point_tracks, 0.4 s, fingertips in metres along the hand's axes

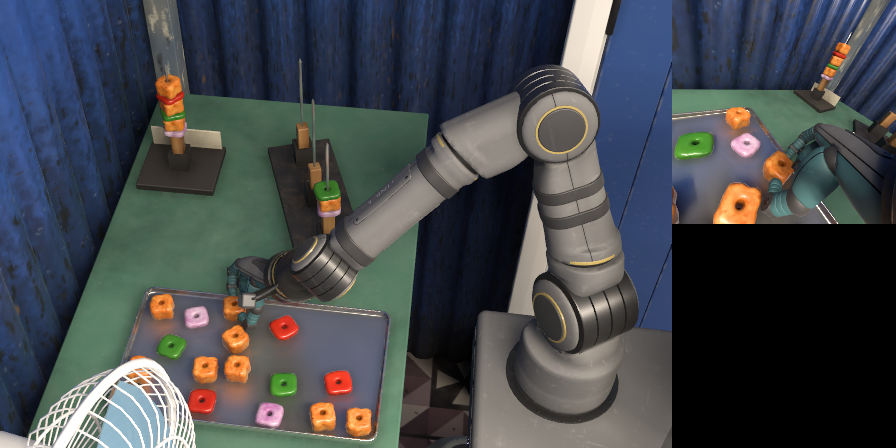R -135 116 1283, -38 73 57, -38 -68 62, 17, tips 14 18 91, 14 58 92, 6 37 62. Base. Camera 1814, 0 -68 -74
0: (264.9, 245.0, 1.214)
1: (239.4, 318.6, 1.272)
2: (230.9, 298.5, 1.294)
3 thumb: (0.014, 0.018, 0.091)
4 index: (0.014, 0.058, 0.092)
5 middle: (0.006, 0.037, 0.062)
base: (0.000, 0.000, 0.000)

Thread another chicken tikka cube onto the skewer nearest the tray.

0: (264.8, 245.3, 1.214)
1: (238.8, 317.6, 1.273)
2: (231.4, 300.2, 1.293)
3 thumb: (0.014, 0.021, 0.090)
4 index: (0.014, 0.053, 0.090)
5 middle: (0.006, 0.037, 0.059)
